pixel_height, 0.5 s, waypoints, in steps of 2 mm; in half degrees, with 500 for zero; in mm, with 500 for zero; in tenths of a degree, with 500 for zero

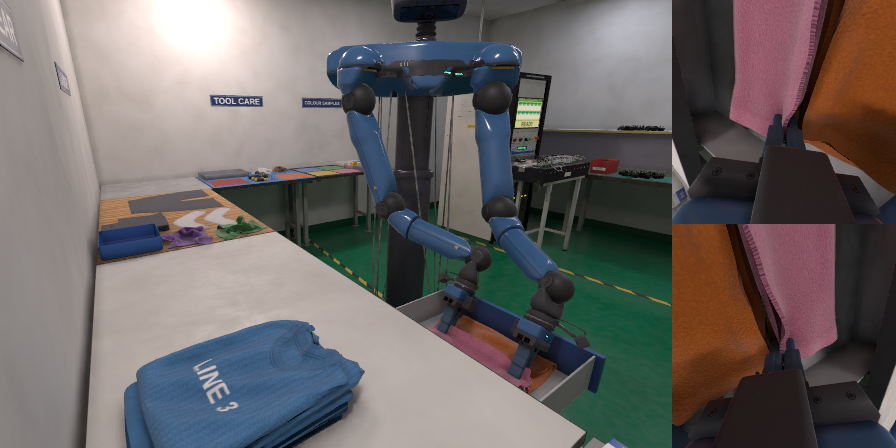R 309 577 848, -44 85 -29, -71 -53 -47, 8. L 425 576 670, -44 85 -29, 71 53 46, 8. Base. Camera 1278, 0 29 96, 100 1 0

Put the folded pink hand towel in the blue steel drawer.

R444328349500500500515 L516372349500500500515 B500500500
